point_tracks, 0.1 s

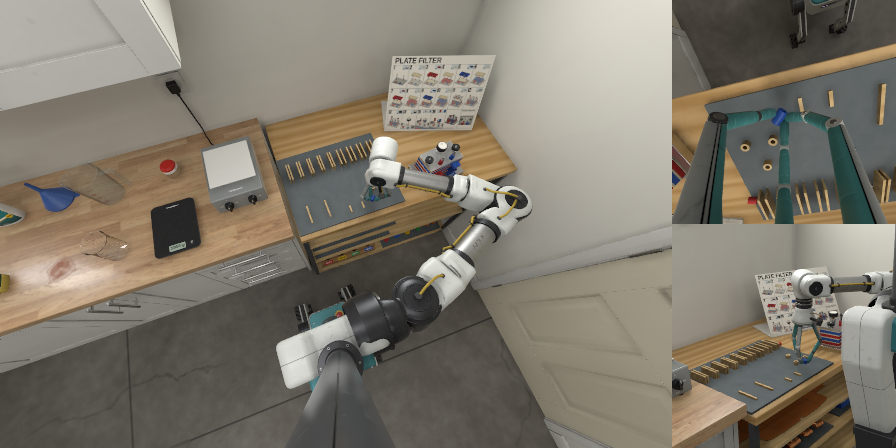R 144 -109 1027, 0 35 94, -92 -37 14, 10, tips 0 -20 199, 5 4 200, -6 4 199. Base. Camera 978, 0 -36 -93
0: (374.5, 181.3, 0.915)
1: (373.7, 197.5, 1.025)
2: (366.8, 194.9, 1.030)
3: (0.000, -0.020, 0.199)
4: (0.005, 0.004, 0.200)
5: (-0.006, 0.004, 0.199)
base: (0.000, 0.000, 0.000)

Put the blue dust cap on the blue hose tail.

0: (387.4, 170.1, 0.863)
1: (383.3, 186.9, 0.976)
2: (378.3, 185.5, 0.977)
3: (0.000, -0.011, 0.197)
4: (0.003, -0.001, 0.198)
5: (-0.003, -0.002, 0.198)
